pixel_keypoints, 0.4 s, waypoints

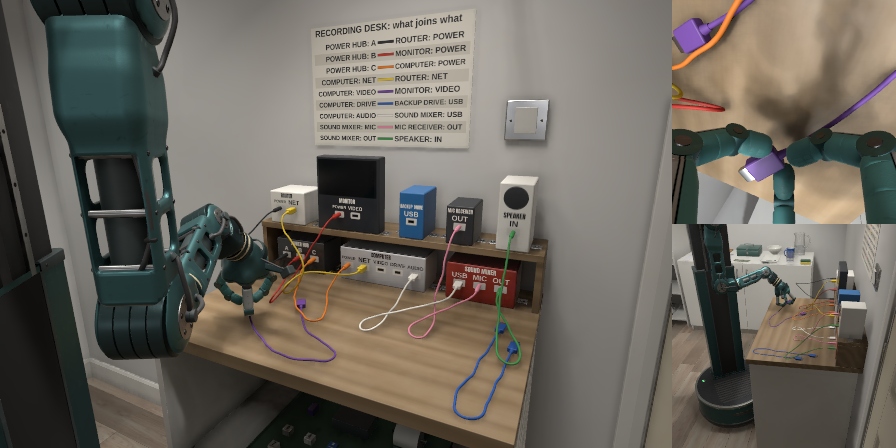R -185 171 913, -6 83 56, -72 35 -59, 17, tips 0 -20 137, 10 6 131, -17 10 137. Base. Camera 430, -2 -97 -26

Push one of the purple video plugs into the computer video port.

R406507475417575472407581483t500508495i500500500m510494493 B500500500
